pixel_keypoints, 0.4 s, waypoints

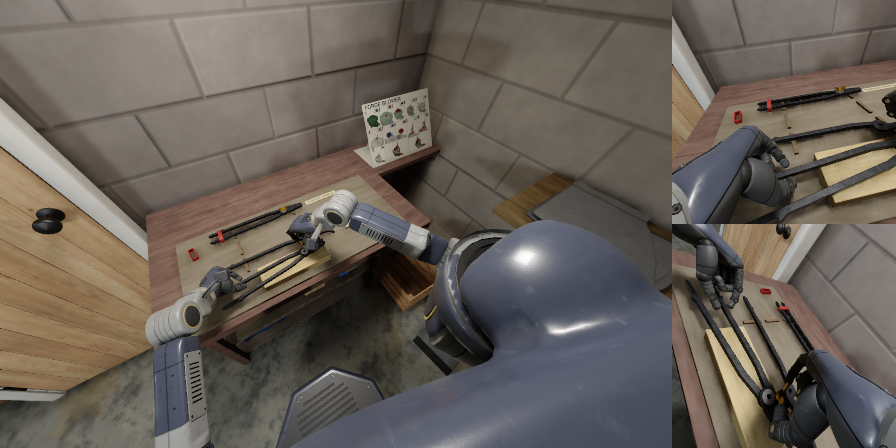R -99 65 712, -1 64 77, -89 -35 28, 18, tips 17 24 107, 17 68 108, 6 45 63, -10 43 56, -22 42 51. L -281 171 657, 39 31 87, 62 61 -50, 6, tips 15 -32 125, 16 -61 125, 6 -43 75, -10 -40 66, -22 -40 60. Base. Camera 668, 0 -64 -77

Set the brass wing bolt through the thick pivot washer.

R463497502470535504464531498t500505498i501493497m500500500r500500500l500500500 L367579500407592496401578503t500500500i499500500m500500500r500501500l500500500 B500500500
